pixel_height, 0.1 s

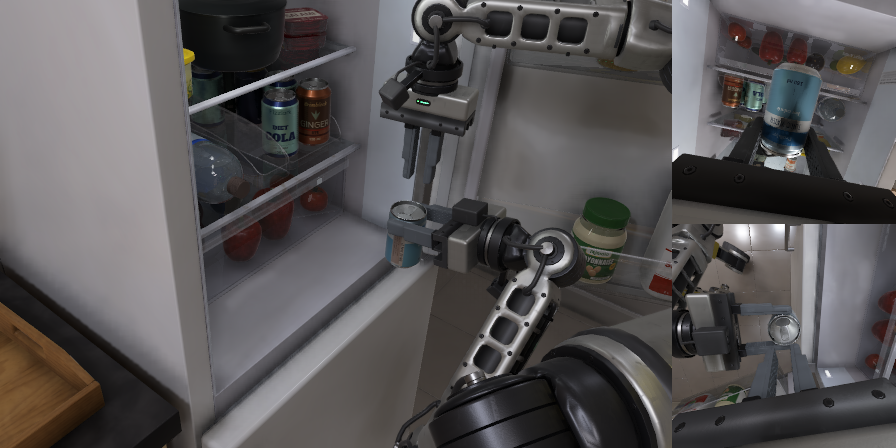R 130 391 715, 0 100 0, -90 0 44, 18. L 123 461 704, -77 17 62, -63 0 -78, 49. Camera 521, 3 56 83, 100 -5 0

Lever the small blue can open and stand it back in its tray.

R418172127500500500500 L407217061500500500496
